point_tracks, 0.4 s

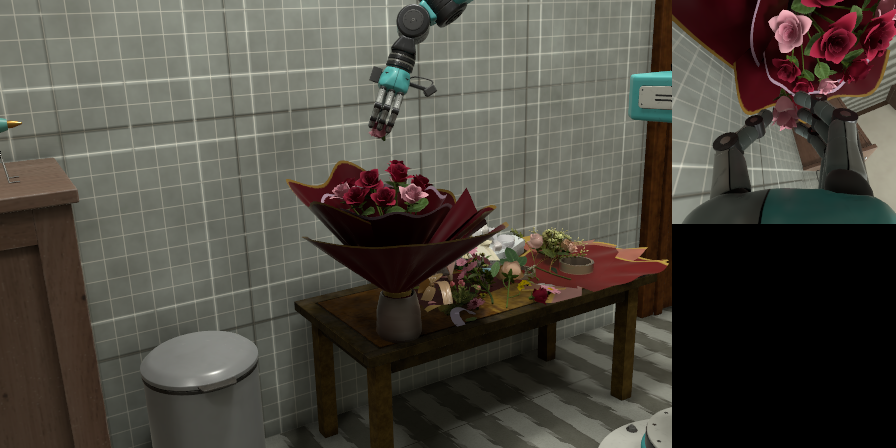R 97 -216 1411, -31 95 6, 1 7 -100, 25, tips 0 -19 121, 19 17 122, 0 21 123, -19 17 123. Camera 604, -6 -97 -25
0: (396.7, 71.1, 1.403)
1: (378.5, 124.9, 1.433)
2: (380.1, 123.1, 1.388)
3: (0.000, -0.019, 0.121)
4: (0.019, 0.017, 0.122)
5: (0.000, 0.021, 0.123)
6: (-0.019, 0.017, 0.123)

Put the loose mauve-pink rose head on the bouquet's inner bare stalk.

0: (383.3, 79.0, 1.379)
1: (364.1, 132.9, 1.401)
2: (365.3, 131.9, 1.370)
3: (0.000, -0.018, 0.121)
4: (0.019, 0.016, 0.122)
5: (0.000, 0.019, 0.123)
6: (-0.019, 0.018, 0.123)
